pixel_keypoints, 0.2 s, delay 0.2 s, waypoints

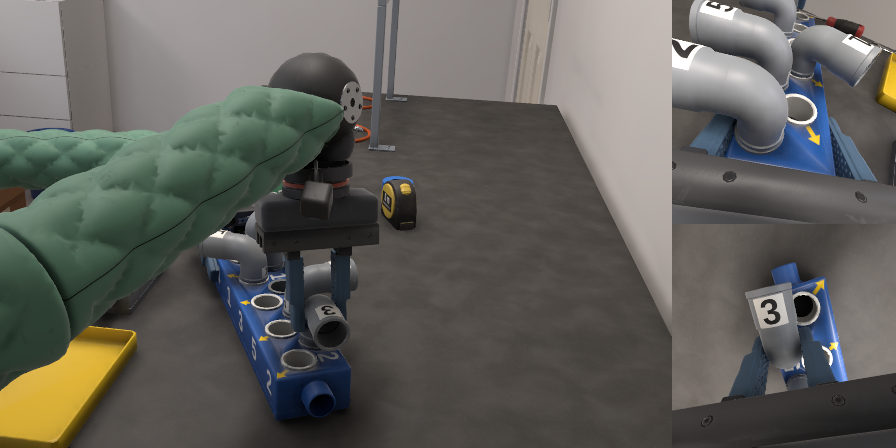R -17 90 763, 1 97 23, -97 7 -25, 30. L -110 52 969, 30 68 -67, -94 10 -32, 75. Camera 461, 4 -92 -39

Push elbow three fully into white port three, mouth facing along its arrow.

R491452496483633485468623516 L391477504377577506444566502
